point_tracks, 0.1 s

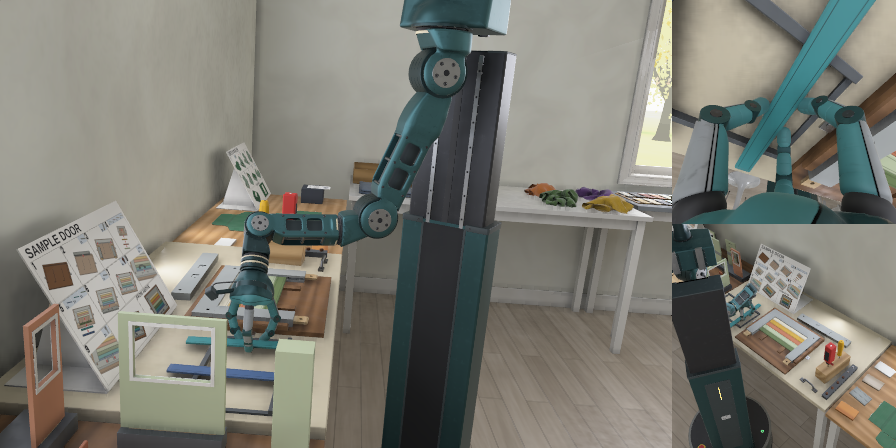R -186 253 1258, -7 97 24, 1 -24 97, 39, tips 0 -28 152, 24 14 152, -24 14 152. Base. Camera 1379, 7 -97 -24
0: (251.7, 286.9, 1.229)
1: (247.7, 344.6, 1.229)
2: (251.8, 332.9, 1.287)
3: (0.000, -0.028, 0.152)
4: (0.024, 0.014, 0.152)
5: (-0.024, 0.014, 0.152)
base: (0.000, 0.000, 0.000)

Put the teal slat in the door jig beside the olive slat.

0: (251.7, 286.8, 1.229)
1: (248.2, 343.1, 1.236)
2: (251.3, 334.2, 1.280)
3: (0.000, -0.024, 0.151)
4: (0.021, 0.012, 0.151)
5: (-0.021, 0.012, 0.151)
